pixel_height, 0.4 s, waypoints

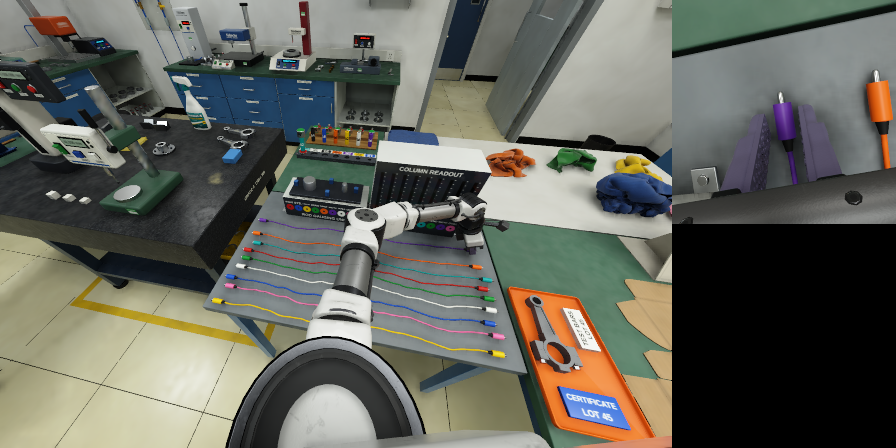R 486 654 476, 42 91 0, -13 6 -99, 24. Base. Camera 677, 0 74 67, 100 0 0

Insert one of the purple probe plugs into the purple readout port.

R469248015500500500476 B500500500
